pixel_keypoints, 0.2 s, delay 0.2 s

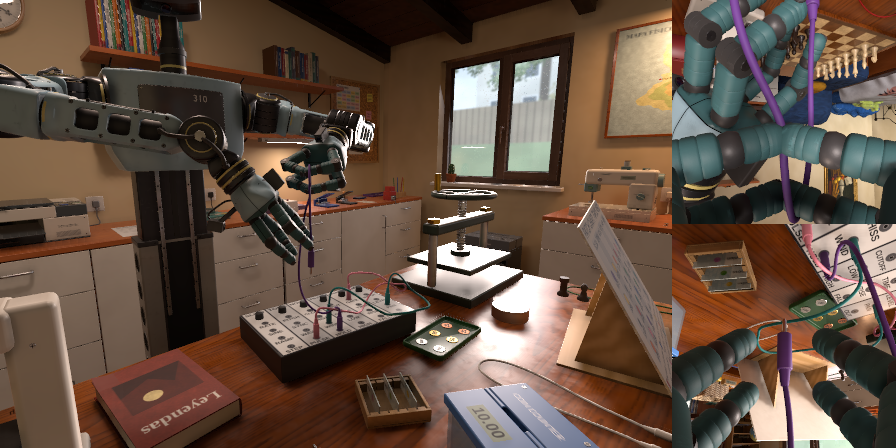R -63 36 601, 64 75 18, -6 -19 98, 31, tips 19 -23 131, 19 24 131, -19 26 131, -19 -24 131. L -53 -64 615, -31 64 -70, 93 6 -36, 0, tips 19 4 107, 19 -6 107, -19 -5 109, -19 4 109. Base. Camera 1135, -1 -98 -18

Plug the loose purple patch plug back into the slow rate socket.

R433448505482535508482526500t500501500i500498500m500496500r500503500 L491390500475443499462443502t500488489i500517483m500519481r500481480 B500500500
